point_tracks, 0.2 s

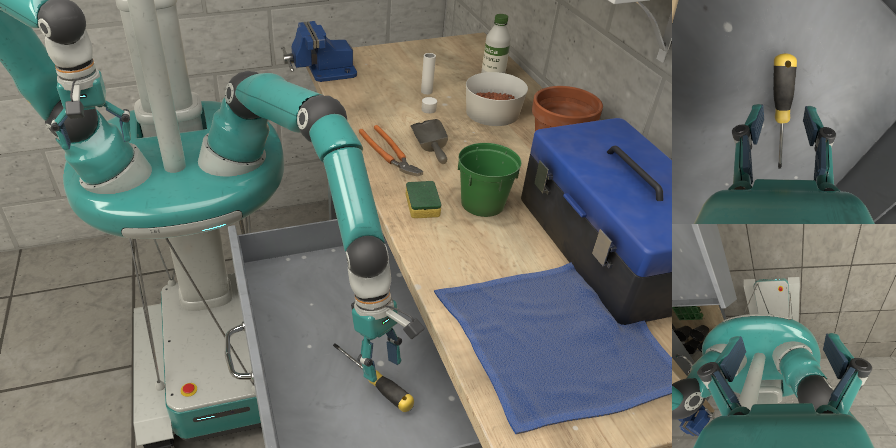R -444 -151 1202, 1 77 63, -97 16 -17, 96. L 86 263 1204, 14 89 43, -74 38 -55, 52. Camera 1031, -1 -77 -63
0: (79.6, 83.1, 1.125)
1: (128.7, 137.5, 1.212)
2: (64.2, 146.1, 1.192)
10: (373.8, 310.2, 1.153)
11: (367.5, 373.7, 1.185)
12: (394.5, 354.3, 1.224)

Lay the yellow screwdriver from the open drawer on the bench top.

0: (79.6, 83.0, 1.126)
1: (128.7, 137.4, 1.212)
2: (64.2, 146.0, 1.192)
10: (375.1, 321.8, 1.162)
11: (369.6, 384.3, 1.194)
12: (396.5, 364.3, 1.233)
